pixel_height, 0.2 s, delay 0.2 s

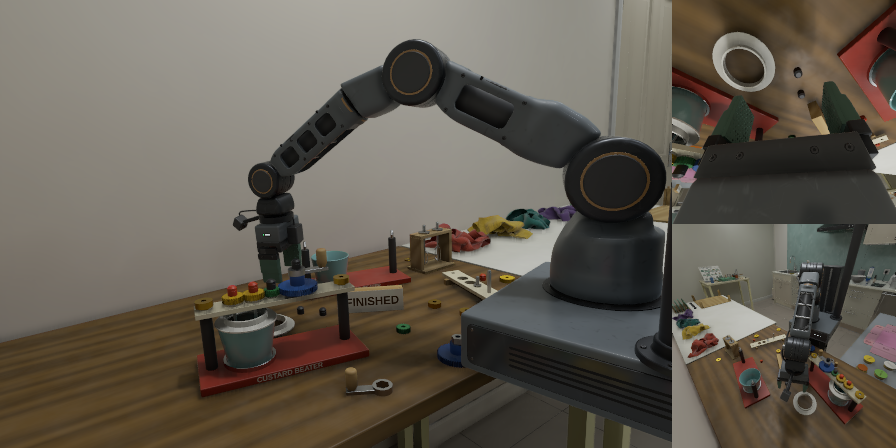R -126 254 859, 3 100 5, 33 -6 94, 86. Base. Camera 365, -1 19 98, 100 6 0

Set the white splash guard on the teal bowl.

R267300060495492503500 B500500500
